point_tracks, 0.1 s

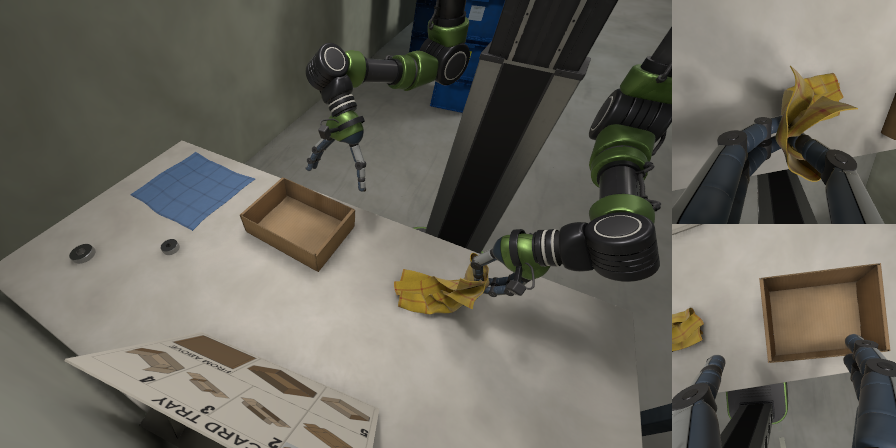R 0 -122 756, -17 83 53, -83 -41 38, 126, tips 0 -75 145, 12 74 146, -12 74 146. L 301 119 628, -20 57 80, -81 -55 19, 0, tips 0 7 146, 12 -4 147, -12 -4 148. Base. Camera 693, -2 -66 -76
0: (344.3, 124.5, 0.692)
1: (360.8, 184.3, 0.728)
2: (311.3, 163.4, 0.783)
3: (0.000, -0.075, 0.145)
4: (0.012, 0.074, 0.146)
5: (-0.012, 0.074, 0.146)
10: (523.3, 252.7, 0.532)
11: (478.4, 278.6, 0.630)
12: (487.2, 284.3, 0.626)
13: (0.000, 0.007, 0.146)
14: (0.012, -0.004, 0.147)
15: (-0.012, -0.004, 0.148)
base: (0.000, 0.000, 0.000)

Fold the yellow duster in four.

3: (0.000, -0.074, 0.145)
4: (0.012, 0.073, 0.147)
10: (539.5, 277.4, 0.544)
11: (491.2, 296.0, 0.644)
12: (499.7, 301.8, 0.641)
13: (0.000, -0.011, 0.137)
14: (0.012, 0.009, 0.140)
15: (-0.012, 0.012, 0.140)
